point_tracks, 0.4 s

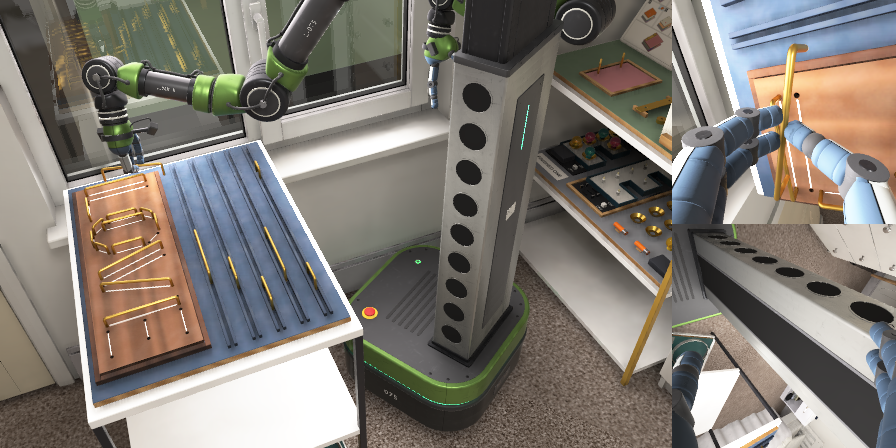R 308 -337 1622, 38 93 0, 69 -28 -67, 126, tips 0 -75 146, 12 74 147, -12 74 147. L -471 -140 1497, 3 50 87, 10 86 -50, 1, tips 0 9 145, 12 -9 147, -12 -9 147. Base. Camera 1754, -5 -75 -67
0: (438.7, 46.2, 1.621)
1: (433.6, 101.7, 1.671)
2: (480.6, 77.8, 1.573)
3: (0.000, -0.075, 0.146)
4: (0.012, 0.074, 0.147)
5: (-0.012, 0.074, 0.147)
10: (117.3, 131.3, 1.393)
11: (133.5, 166.9, 1.492)
12: (134.0, 159.7, 1.502)
13: (0.000, 0.009, 0.145)
14: (0.012, -0.009, 0.147)
15: (-0.012, -0.009, 0.147)
base: (0.000, 0.000, 0.000)

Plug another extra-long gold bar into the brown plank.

0: (438.5, 46.2, 1.621)
1: (433.5, 101.8, 1.671)
2: (480.5, 77.8, 1.573)
10: (99.6, 134.5, 1.386)
11: (113.3, 170.7, 1.483)
12: (111.6, 164.0, 1.493)
13: (0.000, -0.001, 0.140)
14: (0.012, 0.000, 0.144)
15: (-0.012, 0.000, 0.143)
